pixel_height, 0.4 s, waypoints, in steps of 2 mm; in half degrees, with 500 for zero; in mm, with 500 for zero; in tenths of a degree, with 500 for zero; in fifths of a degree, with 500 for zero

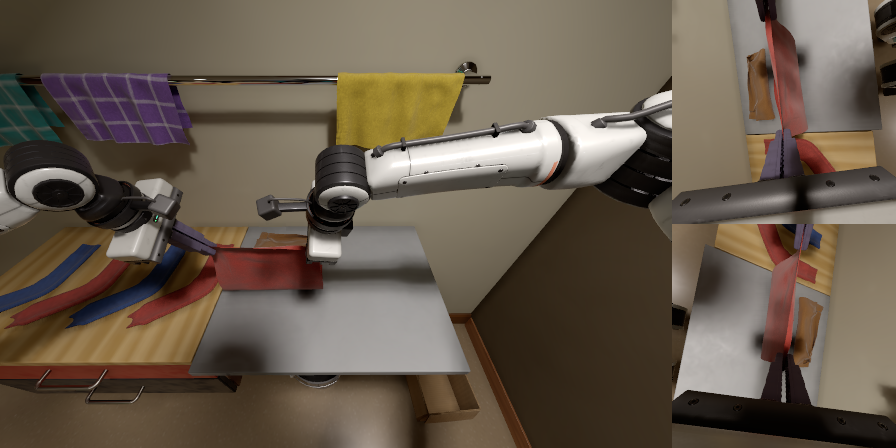R -53 366 326, -23 89 39, -1 -40 92, 6. L -276 362 323, 15 91 40, 2 40 -92, 2. Base. Head 0 42. Camera 1299, 0 67 74, 100 0 0

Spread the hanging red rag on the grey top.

R311267451497500500501 L207266454497500500501 B500500500
